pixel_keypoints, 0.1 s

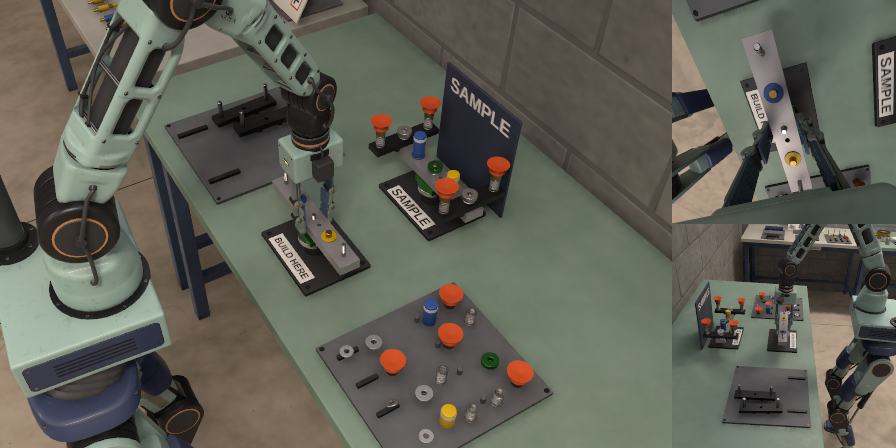R -41 -14 1398, 1 70 72, 86 -36 35, 40. Base. Camera 1935, 0 -70 -72

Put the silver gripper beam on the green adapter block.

R475413500465494501488480498 B500500500
